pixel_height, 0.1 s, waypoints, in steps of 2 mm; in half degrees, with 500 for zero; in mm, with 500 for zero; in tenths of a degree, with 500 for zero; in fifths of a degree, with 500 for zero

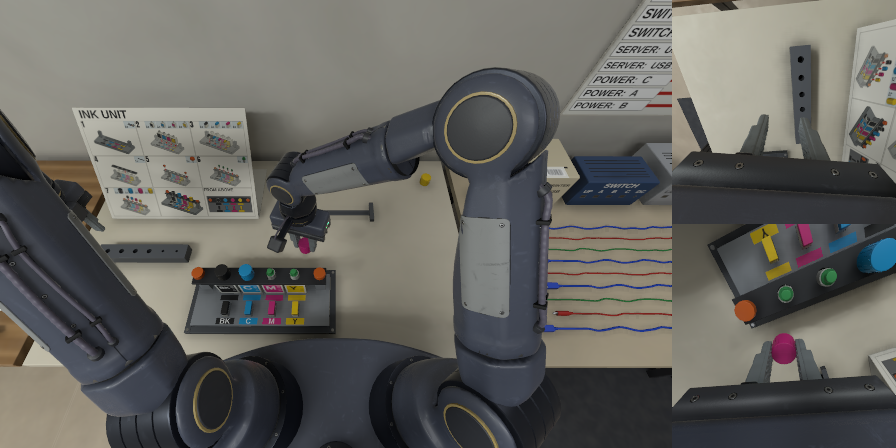R -69 615 340, 1 100 0, -96 1 29, 28. L -525 573 336, 0 100 0, 18 0 98, 38. Base. Head 0 57. Camera 1546, 0 84 54, 100 0 0

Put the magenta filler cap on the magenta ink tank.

R275256469500478500472 L090235486500500499500 B501499499 E500497
